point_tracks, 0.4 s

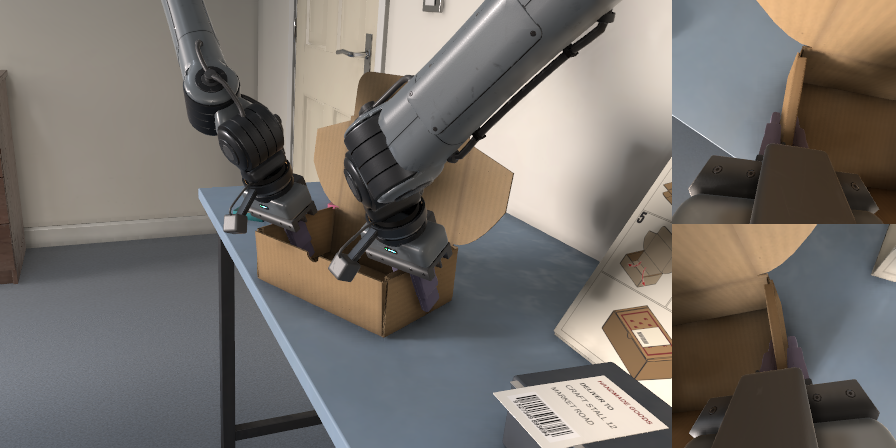R 110 92 811, 29 72 63, 74 26 -63, 13. L -55 39 954, 27 74 62, 74 26 -63, 13. Base. Camera 382, 5 -94 -33
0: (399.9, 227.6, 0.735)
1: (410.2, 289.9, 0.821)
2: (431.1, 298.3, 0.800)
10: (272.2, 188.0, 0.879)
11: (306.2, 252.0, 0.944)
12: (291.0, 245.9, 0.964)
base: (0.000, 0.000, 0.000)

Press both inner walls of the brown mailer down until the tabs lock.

0: (398.7, 232.8, 0.736)
1: (409.9, 294.7, 0.822)
2: (428.9, 302.5, 0.803)
10: (271.0, 191.2, 0.879)
11: (304.9, 253.4, 0.946)
12: (292.4, 248.4, 0.963)
